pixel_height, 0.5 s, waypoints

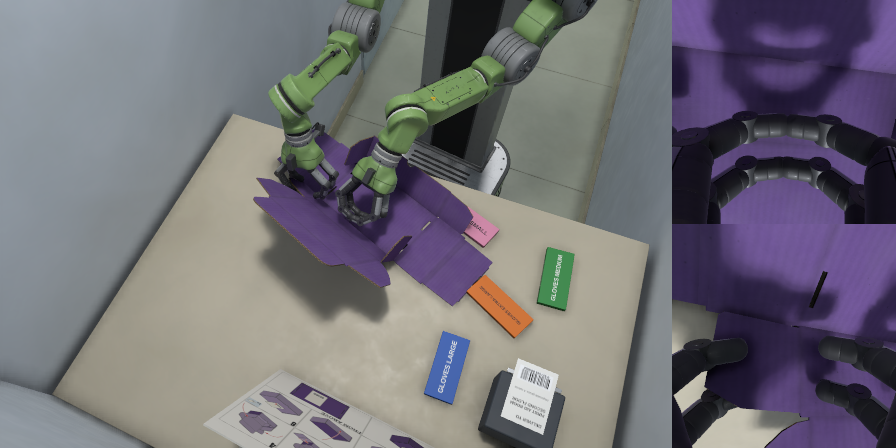R -138 1033 631, 3 96 -28, 89 -16 -43, 48, tips 19 -32 130, 18 32 131, -18 31 131, -18 -29 130. L -35 1003 535, -46 72 -51, 78 5 -63, 0, tips 18 6 130, 18 -3 130, -18 -5 130, -18 5 131. Base. Camera 1080, -6 88 46, 100 7 0

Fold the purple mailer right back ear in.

R308189047500500500501t500500501i500500500m500500500r500498500 L352218077t500502500i500499500m500501499r500500498 B500500500
